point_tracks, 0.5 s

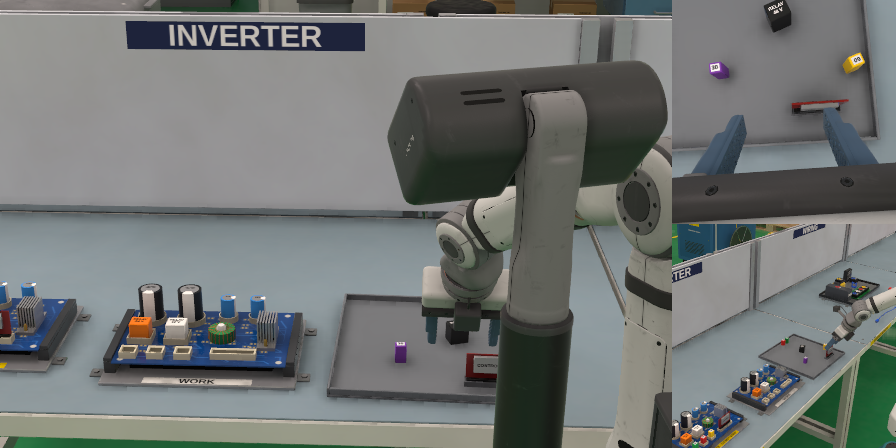R 166 144 1443, 3 61 79, 100 4 -7, 68. Camera 1578, 0 -92 -38
0: (467.5, 281.2, 1.348)
1: (427.9, 331.7, 1.446)
2: (495.5, 334.6, 1.440)

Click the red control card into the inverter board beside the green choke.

0: (497.6, 296.3, 1.360)
1: (457.2, 346.0, 1.458)
2: (524.5, 348.9, 1.451)
